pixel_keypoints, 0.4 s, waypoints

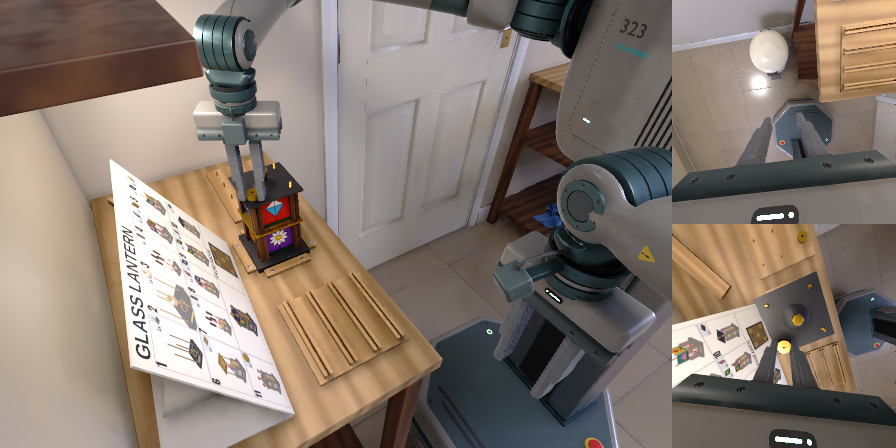R -153 -58 731, 1 75 66, 100 0 -1, 22. L 227 173 485, 1 75 66, -50 -57 65, 46. Base. Camera 630, -1 -75 -66

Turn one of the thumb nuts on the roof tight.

R405363500402456490430445511 L720620499 B500500500
